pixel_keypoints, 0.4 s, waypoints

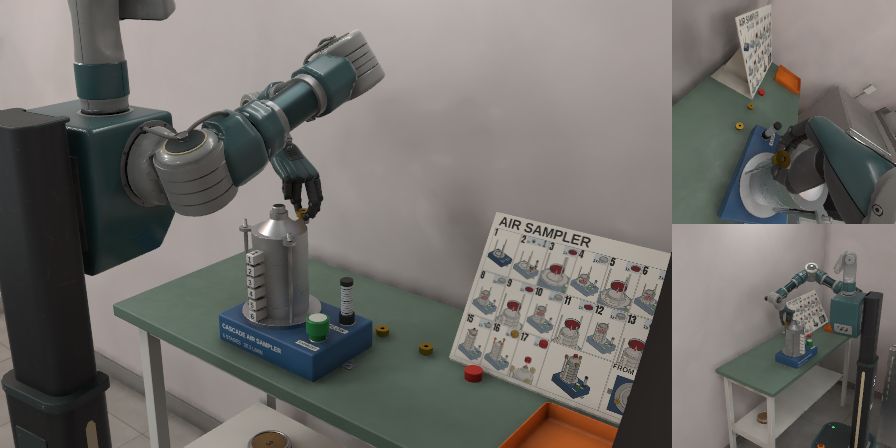R -66 -27 1540, 1 93 36, 64 27 -72, 19, tips 17 31 124, 25 64 125, 7 66 125, -10 41 57, -21 40 52. Base. Camera 772, -1 -94 -35

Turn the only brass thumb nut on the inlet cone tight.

R466393498468476496465482500t498520492i498491497m499491496r500503499l500500500 B500500500
